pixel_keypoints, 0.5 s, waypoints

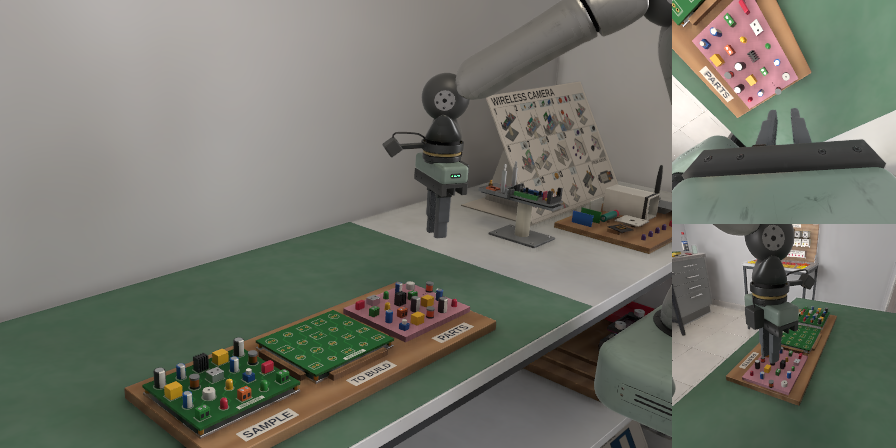R 172 7 1263, -2 95 32, -30 -31 90, 19. Camera 1397, 3 -95 -32

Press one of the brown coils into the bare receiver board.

R598462507602566511583556503
